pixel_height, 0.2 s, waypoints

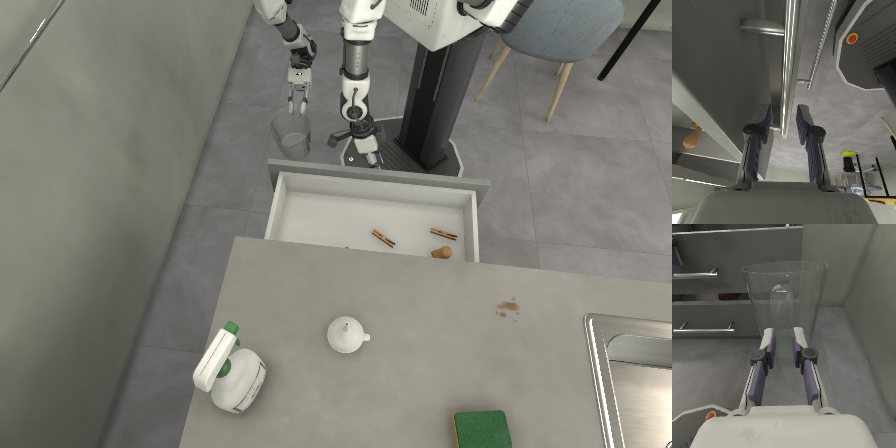R -120 968 939, -7 31 -95, -100 1 7, 20. L 119 946 707, 33 93 -17, 11 14 98, 32. Camera 1159, 0 88 48, 100 0 0

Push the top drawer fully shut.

R296109191499500500480 L377166209500500500500
